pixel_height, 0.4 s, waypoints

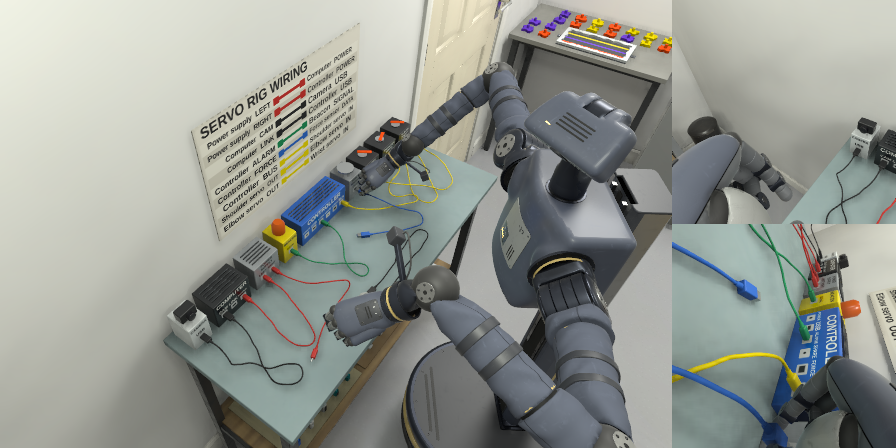R 95 1128 1207, -47 84 26, -61 -9 -79, 4, tips 13 32 125, 16 57 126, 7 45 62, -10 43 56, -22 42 51. L 13 790 507, -21 88 42, 92 3 39, 9, tips 16 -30 124, 15 -64 125, 6 -43 74, -10 -40 66, -22 -39 59. Base. Camera 1172, 0 73 68, 100 0 0

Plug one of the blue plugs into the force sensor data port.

R361190043500500500496t502516495i503483494m500500500r500500500l501499501 L341315382t500500500i500500500m500500500r500500500l500500500 B500500500
